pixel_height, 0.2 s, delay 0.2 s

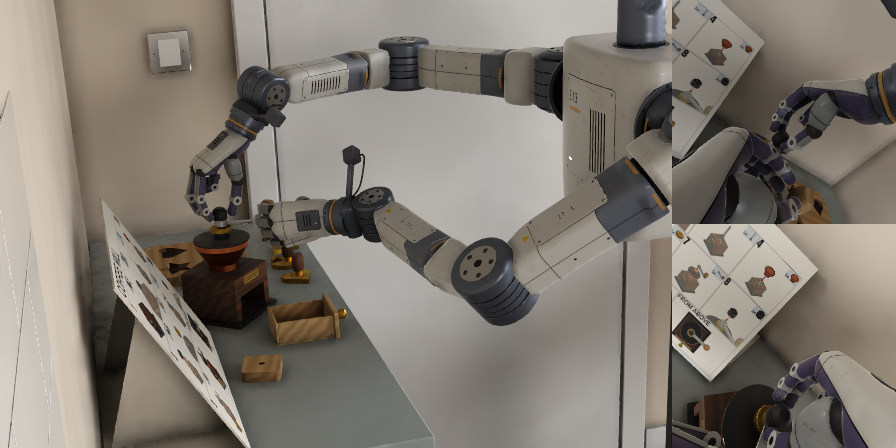R -236 557 1798, 0 100 1, -91 1 -41, 27, tips 15 26 125, 24 68 125, 6 68 125, -10 40 65, -22 40 58. L -146 566 1816, -45 18 88, 89 0 46, 12, tips 15 -33 124, 21 -60 126, 4 -60 125, -12 -61 122, -27 -63 109. Camera 747, -2 31 95, 100 6 0

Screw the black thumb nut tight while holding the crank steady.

R218210189499420500499t500500500i500500500m500500500r500500501l500499501 L271208181500500500499t500500500i500499500m500500499l500500500
